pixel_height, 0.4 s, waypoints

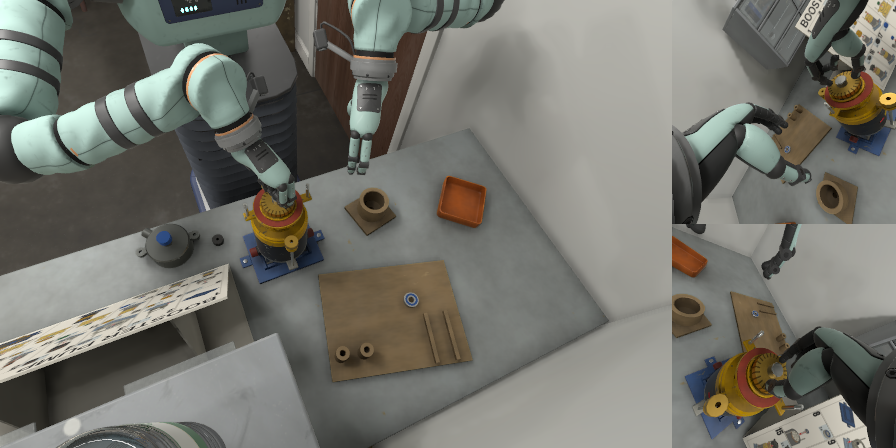R -54 536 321, 0 100 0, 72 0 -69, 18, tips 12 18 104, 13 61 105, 5 37 62. L 72 489 385, 0 100 1, -2 -1 100, 64, tips 12 -1 105, 20 -78 106, 5 -77 105. Base. Camera 760, 7 89 45, 100 -8 0

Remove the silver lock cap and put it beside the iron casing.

R276195220500500500499t500500500i500499500m500500500 L354148271500500500501t500500500i500499500m500500500 B500500500
